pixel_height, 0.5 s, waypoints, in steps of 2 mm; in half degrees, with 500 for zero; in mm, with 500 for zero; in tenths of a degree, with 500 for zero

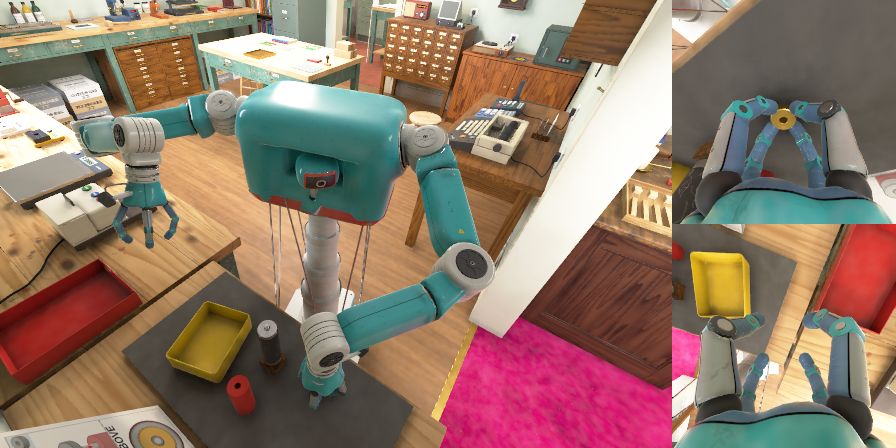R -388 492 489, -9 93 -35, -51 26 82, 58, tips 0 -36 123, 35 0 123, 0 35 123, -35 0 123. L 1 702 260, -1 100 2, 94 2 -34, 22, tips 0 18 122, 18 0 122, 0 -18 122, -17 0 122. Base. Camera 1595, 3 67 74, 100 -5 0

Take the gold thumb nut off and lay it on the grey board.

R147235552500500500501t500500500i501500500m500501500r499500500 L320388444500500500486t500499499i498500499m500502499r502500499 B500500501
